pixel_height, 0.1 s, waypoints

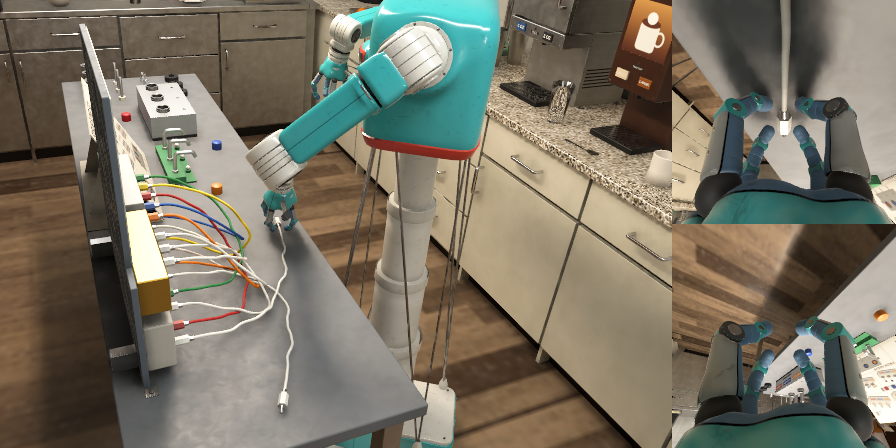R 14 637 1752, -19 97 14, -97 -17 -15, 38, tips 0 -25 123, 26 0 123, 0 26 123, -26 0 123. L -97 863 1398, -5 97 22, -52 17 -84, 37, tips 0 25 123, 25 0 123, 0 -25 123, -25 0 123. Base. Camera 881, 3 52 85, 100 -6 0

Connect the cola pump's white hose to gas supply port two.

R326097244500500500501t500500500i500500500m500500500r500500500 L277223012500499500501t500500500i500500500m500499500r499500500 B499500500
